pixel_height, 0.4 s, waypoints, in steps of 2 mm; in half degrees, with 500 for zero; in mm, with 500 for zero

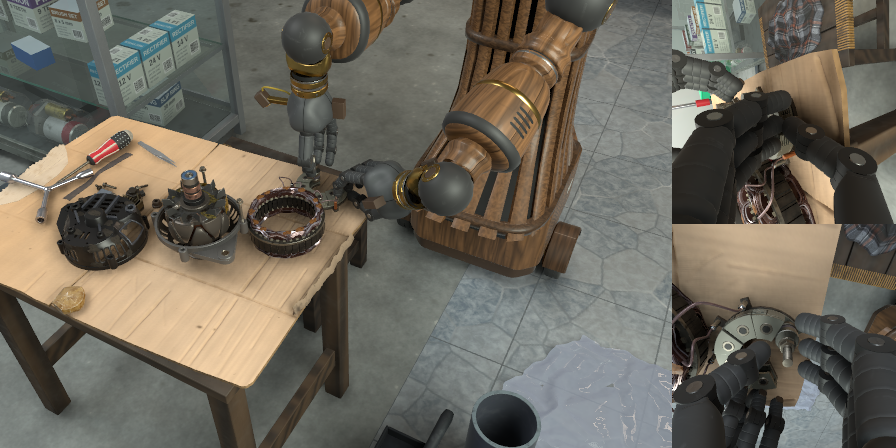R -53 696 913, 0 100 0, 23 0 97, 22, tips 0 -20 145, 23 18 146, 0 20 147, -23 18 147. L 14 716 857, -55 54 64, 34 84 -42, 0, tips 0 7 144, 23 -4 146, 0 -7 147, -23 -8 148. Camera 1242, -1 68 74, 100 2 0

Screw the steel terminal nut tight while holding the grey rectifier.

R314161273500417501501t500500500i500501500m500500500r500501500 L352191262500500500500t500498500i500500500m500504499r500504498
